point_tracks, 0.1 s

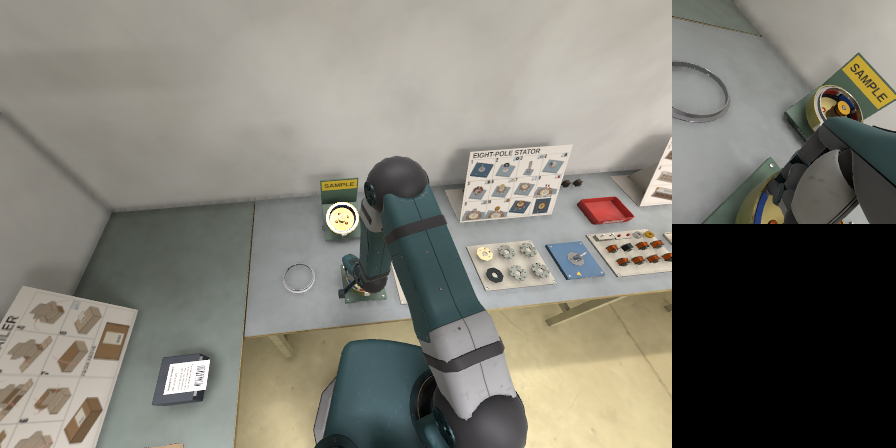R 47 180 957, 0 57 82, -32 -78 54, 0, tips 21 44 81, 18 46 124, 6 43 75. Base. Head 14 55. Camera 1758, 0 -57 -82
0: (350.1, 258.3, 0.858)
1: (349.3, 276.4, 0.951)
2: (347.4, 271.4, 0.962)
3: (0.021, 0.044, 0.081)
4: (0.018, 0.046, 0.124)
5: (0.006, 0.043, 0.075)
base: (0.000, 0.000, 0.000)
head: (0.244, 0.959)

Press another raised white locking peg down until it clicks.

0: (350.4, 259.4, 0.862)
1: (349.7, 277.6, 0.955)
2: (347.8, 272.6, 0.966)
4: (0.017, 0.053, 0.126)
